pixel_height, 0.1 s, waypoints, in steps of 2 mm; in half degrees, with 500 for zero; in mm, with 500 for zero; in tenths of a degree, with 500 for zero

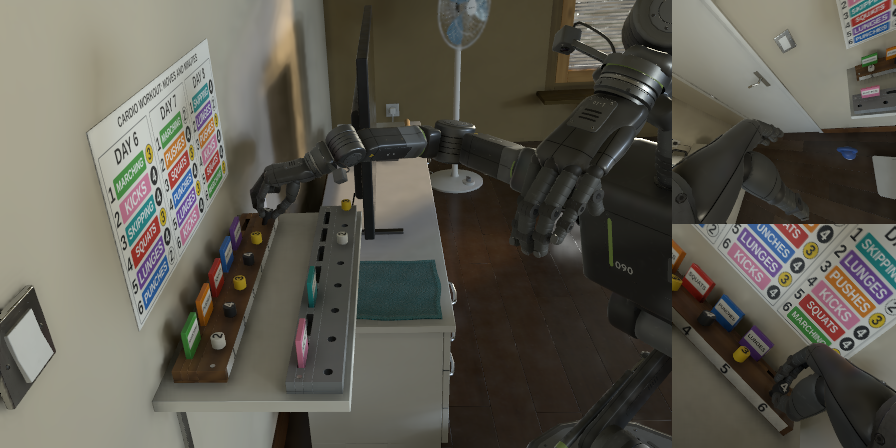R -188 586 1205, -46 89 2, -88 -45 -17, 13, tips 15 32 124, 24 59 126, 6 61 125, -10 43 56, -22 42 51. L 224 322 596, 0 100 0, 85 0 52, 96, tips 15 12 123, 21 -106 124, 4 -106 125, -13 -107 122, -28 -104 102. Base. Camera 1501, -3 46 89, 100 7 0

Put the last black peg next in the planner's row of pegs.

R267210457499500493487t501515495i499493497m500493497r499500499l501499501 L559220589500500500500 B500500500
